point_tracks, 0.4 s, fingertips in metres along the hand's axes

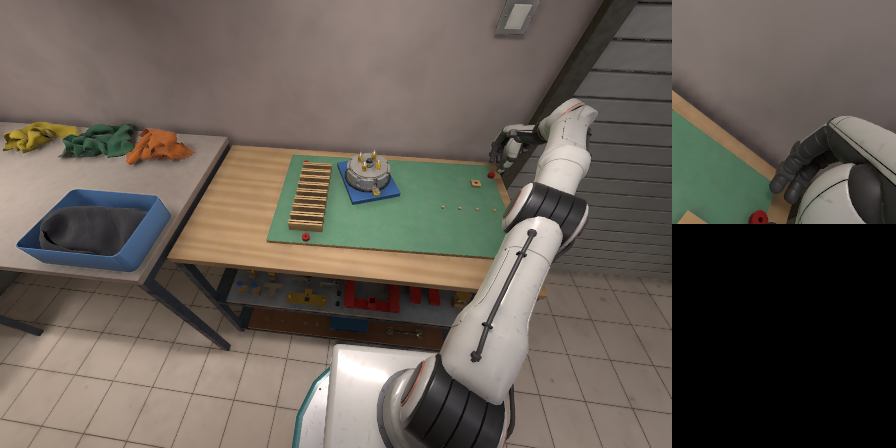R 594 -221 976, 1 60 80, 7 -80 60, 32, tips 21 40 177, 34 93 178, 9 94 177, -14 57 94, -30 55 85. Base. Head 5 52. Camera 1466, 0 -62 -78
0: (515.1, 133.9, 0.880)
1: (499.8, 167.2, 0.960)
2: (495.6, 157.7, 0.991)
3 thumb: (0.021, 0.040, 0.177)
4 index: (0.034, 0.093, 0.178)
5 middle: (0.009, 0.094, 0.177)
6 ring: (-0.014, 0.057, 0.094)
7 little: (-0.030, 0.055, 0.085)
base: (0.000, 0.000, 0.000)
head: (0.093, 0.900)

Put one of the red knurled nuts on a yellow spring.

0: (512.7, 137.3, 0.891)
1: (497.8, 169.9, 0.972)
2: (493.7, 160.4, 1.003)
3 thumb: (0.021, 0.040, 0.176)
7 little: (-0.031, 0.056, 0.084)
